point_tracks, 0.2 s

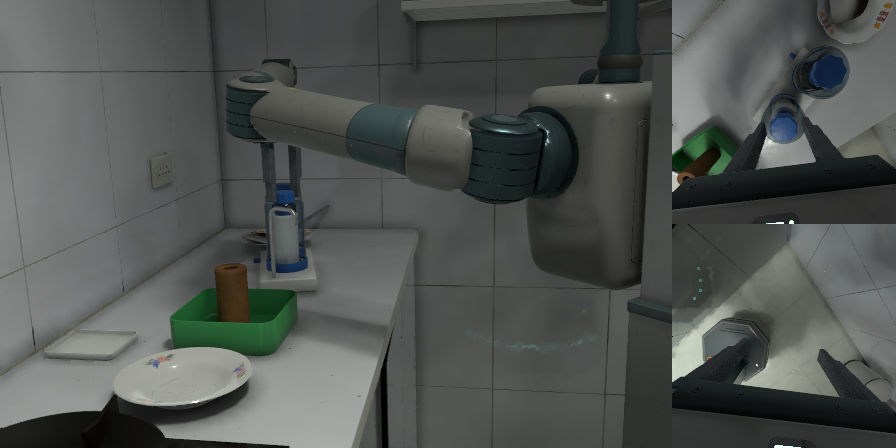R 587 -53 1582, 4 98 21, 84 -14 53, 128. L -117 -67 1552, 3 98 21, 63 -18 75, 67. Base. Camera 459, -4 -98 -21
0: (595.2, 146.8, 1.557)
1: (571.7, 203.7, 1.543)
2: (613.3, 195.6, 1.621)
10: (280.0, 139.2, 1.526)
11: (295.7, 190.2, 1.584)
12: (268.9, 196.0, 1.519)
base: (0.000, 0.000, 0.000)

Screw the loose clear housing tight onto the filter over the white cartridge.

0: (595.0, 147.0, 1.557)
1: (571.5, 203.9, 1.543)
2: (613.1, 195.7, 1.622)
10: (280.3, 126.5, 1.516)
11: (296.6, 178.3, 1.575)
12: (268.7, 183.8, 1.507)
